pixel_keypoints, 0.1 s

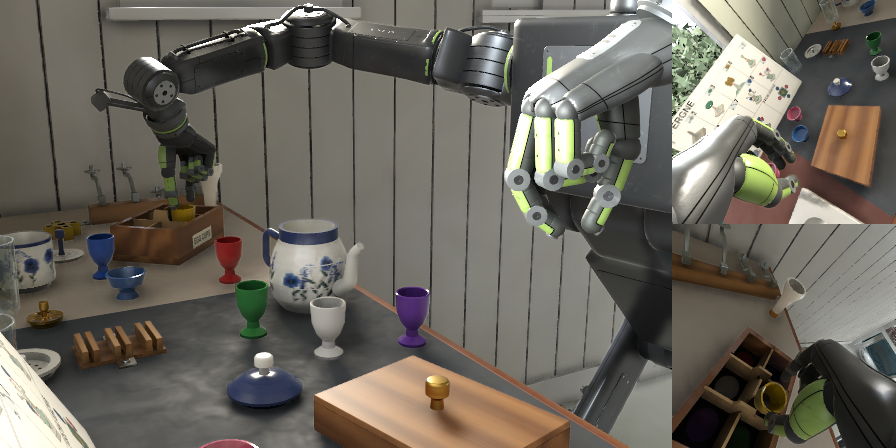R -258 -45 1297, 1 97 24, 27 -23 93, 28, tips 15 17 124, 15 75 126, 6 45 63, -10 43 56, -22 41 51. L 168 -7 549, 1 97 25, 100 0 -5, 13, tips 15 -33 125, 24 -60 125, 6 -61 126, -10 -40 66, -21 -39 60. Base. Camera 363, -1 -97 -25

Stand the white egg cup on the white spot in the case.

R344325481342439479355429484t500500500i500502500m500499505r500499504l501499503 L746226500761484500707484500t500500500i500500500m500500500r500500500l500500500 B500500500
